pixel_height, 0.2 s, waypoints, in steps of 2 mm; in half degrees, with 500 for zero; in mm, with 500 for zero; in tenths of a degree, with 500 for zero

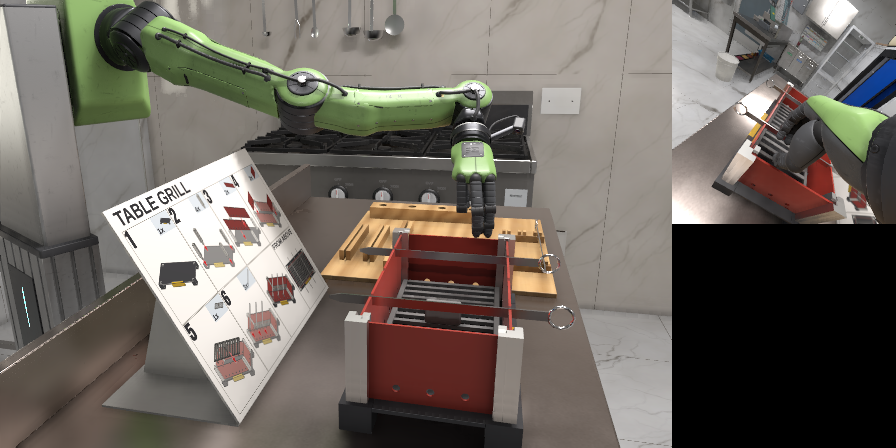R 224 284 883, 1 98 -18, -20 -18 -96, 21, tips 15 29 124, 23 65 125, 6 65 125, -10 40 66. Base. Camera 1318, -1 30 95, 100 2 0

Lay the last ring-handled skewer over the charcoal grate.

R494218519503481498498t500501500i500499500m500499500r500500500 B500500500
